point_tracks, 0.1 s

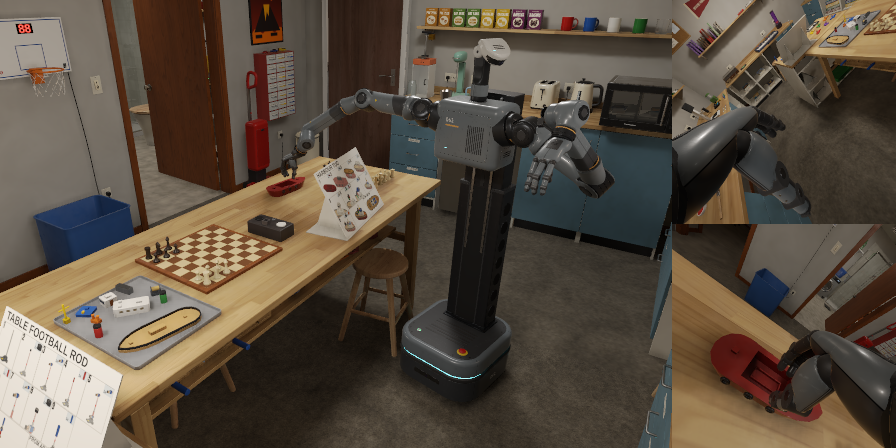R -231 -243 2523, -1 90 43, -78 -28 56, 32, tips 17 22 124, 26 71 125, 6 71 124, -13 40 67. L 601 -119 1491, 0 91 42, 70 -29 65, 96, tips 17 13 122, 29 -106 123, 6 -107 125, -18 -107 121. Base. Camera 914, 0 -91 -42
0: (287.9, 150.9, 2.472)
1: (292.5, 175.3, 2.509)
2: (284.8, 173.0, 2.538)
3: (0.017, 0.022, 0.124)
4: (0.026, 0.071, 0.125)
5: (0.006, 0.071, 0.124)
6: (-0.013, 0.040, 0.067)
10: (546.4, 142.7, 1.441)
11: (547.8, 177.8, 1.528)
12: (530.3, 187.4, 1.453)
13: (0.017, 0.013, 0.122)
14: (0.029, -0.106, 0.123)
15: (0.006, -0.107, 0.125)
16: (-0.018, -0.107, 0.121)
base: (0.000, 0.000, 0.000)

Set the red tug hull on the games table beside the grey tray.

0: (288.5, 152.7, 2.473)
1: (293.2, 177.1, 2.509)
2: (285.4, 174.8, 2.539)
10: (546.5, 142.7, 1.441)
11: (547.9, 177.8, 1.528)
12: (530.4, 187.4, 1.453)
